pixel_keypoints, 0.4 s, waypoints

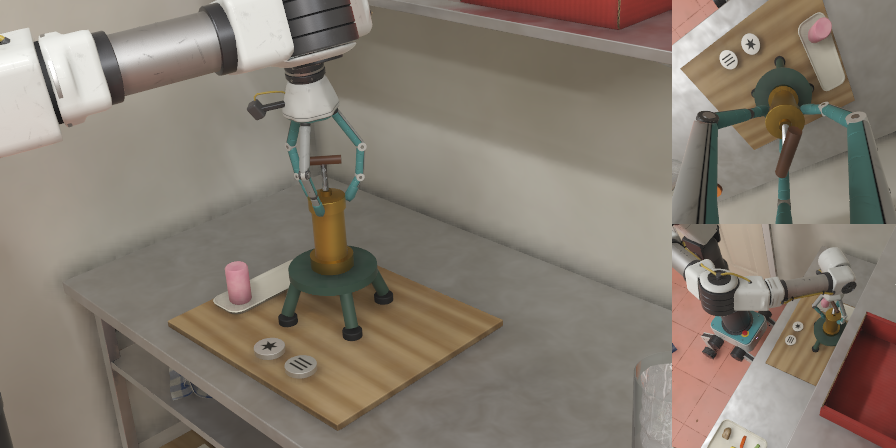R -15 -39 1578, 14 87 48, 29 -50 82, 55, tips 0 -33 199, 30 18 200, -29 17 199. Camera 873, -8 -90 -44

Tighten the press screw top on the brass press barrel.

R478357499479474506501449493t500515496i480488494m519489494
